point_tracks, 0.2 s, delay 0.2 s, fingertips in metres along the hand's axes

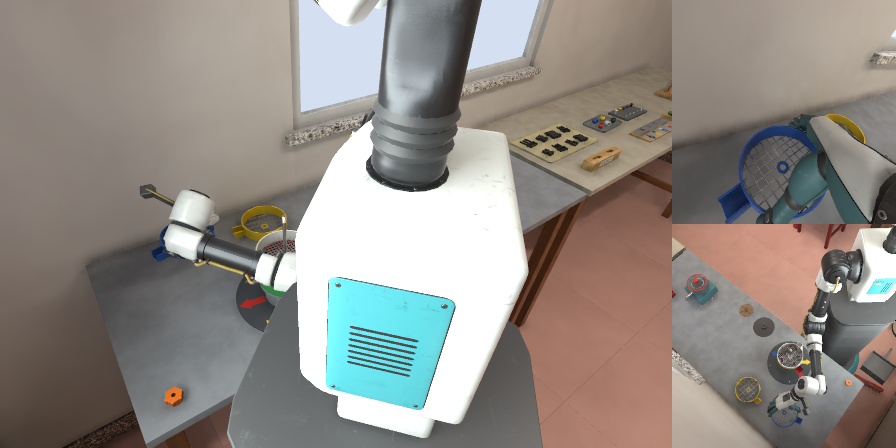R -372 28 1047, -45 65 61, 16 -62 77, 96, tips 15 -23 117, 21 119 116, 4 118 119, -12 115 117, -28 109 99. Base. Camera 790, 3 -78 -63
0: (197.2, 201.2, 0.974)
1: (174.7, 249.7, 1.003)
2: (194.9, 219.9, 1.092)
3 thumb: (0.015, -0.023, 0.117)
4 index: (0.021, 0.119, 0.116)
5 middle: (0.004, 0.118, 0.119)
6 ring: (-0.012, 0.115, 0.117)
7 little: (-0.028, 0.109, 0.099)
base: (0.000, 0.000, 0.000)

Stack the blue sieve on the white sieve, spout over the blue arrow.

0: (197.4, 194.6, 0.959)
1: (180.8, 248.9, 0.976)
2: (186.1, 218.0, 1.065)
3 thumb: (0.013, -0.014, 0.120)
4 index: (0.021, 0.111, 0.119)
5 middle: (0.004, 0.109, 0.122)
6 ring: (-0.012, 0.110, 0.119)
